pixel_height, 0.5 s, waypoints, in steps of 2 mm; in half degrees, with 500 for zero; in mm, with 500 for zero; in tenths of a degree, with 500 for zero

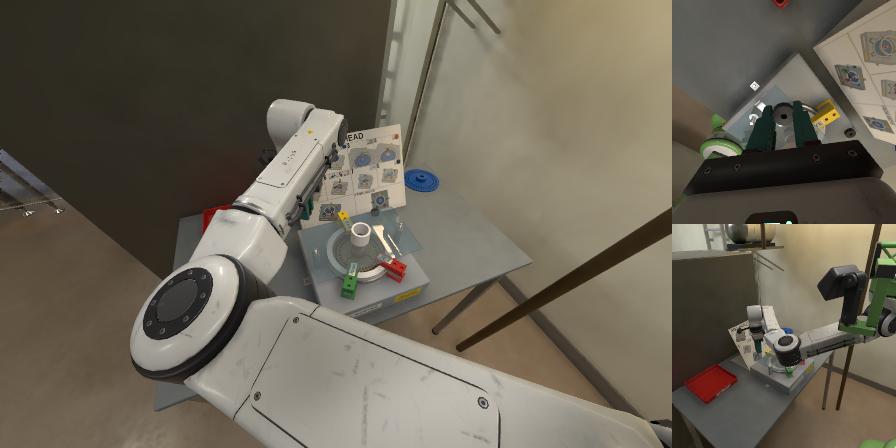R -78 410 411, 1 100 -1, 21 0 98, 27. Base. Camera 1443, 0 75 66, 100 0 0

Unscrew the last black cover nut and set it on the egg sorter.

R304223467501525500473 B500500500
